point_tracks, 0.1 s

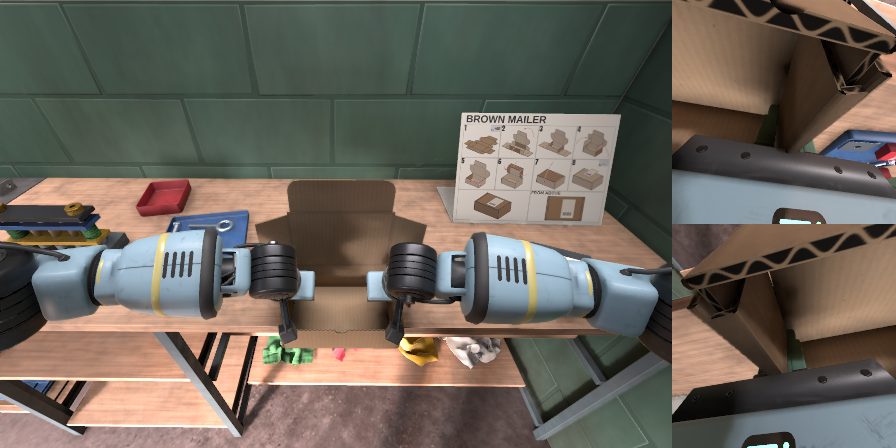R 114 154 610, 1 40 92, -100 1 1, 9. L -98 149 612, -3 38 93, -100 -3 -2, 19. Base. Head 0 40. Camera 528, 0 -77 -64
0: (399.1, 283.1, 0.500)
1: (395.1, 294.7, 0.610)
2: (381.5, 294.8, 0.610)
10: (281.4, 282.1, 0.501)
11: (280.6, 292.1, 0.612)
12: (298.6, 292.7, 0.613)
base: (0.000, 0.000, 0.000)
head: (0.001, 0.699)

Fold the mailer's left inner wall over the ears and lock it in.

0: (398.5, 285.7, 0.506)
1: (394.9, 296.5, 0.616)
2: (382.5, 296.7, 0.616)
10: (283.9, 288.6, 0.514)
11: (283.9, 296.5, 0.625)
12: (297.4, 297.0, 0.626)
head: (0.003, 0.699)
